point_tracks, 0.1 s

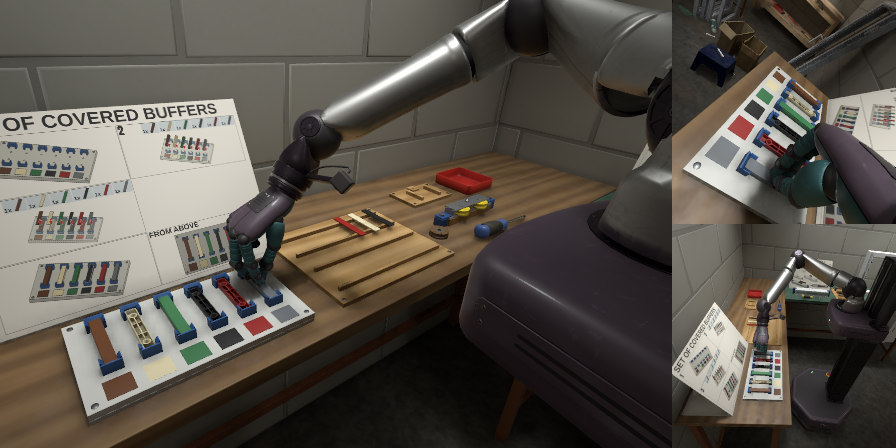R -122 80 639, -7 89 45, -78 23 -58, 0, tips 15 43 124, 23 50 125, 6 49 125, -10 42 57, -22 41 52. Base. Camera 398, 6 -89 -45
0: (256.2, 204.4, 0.586)
1: (263.3, 271.9, 0.645)
2: (252.0, 275.8, 0.634)
3: (0.015, 0.043, 0.124)
4: (0.023, 0.050, 0.125)
5: (0.006, 0.049, 0.125)
6: (-0.010, 0.042, 0.057)
7: (-0.022, 0.041, 0.052)
base: (0.000, 0.000, 0.000)

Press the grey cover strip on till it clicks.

0: (257.0, 205.5, 0.587)
1: (264.4, 272.7, 0.647)
2: (253.1, 276.6, 0.635)
3: (0.017, 0.055, 0.119)
4: (0.022, 0.044, 0.123)
5: (0.006, 0.044, 0.122)
6: (-0.010, 0.042, 0.056)
7: (-0.022, 0.042, 0.051)
